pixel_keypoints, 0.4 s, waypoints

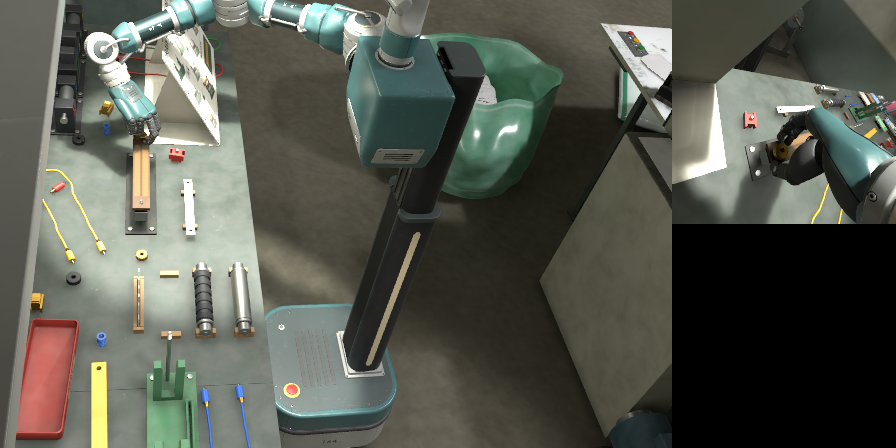R -466 -218 1898, -17 67 72, 82 51 -28, 33, tips 15 23 124, 24 71 125, 6 71 126, -10 40 66, -21 39 59. Base. Camera 1389, 18 -68 -72

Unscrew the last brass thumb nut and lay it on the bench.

R305305500299357499313371500t500504500i500496500m500496500r500500500l500500500 B500500500
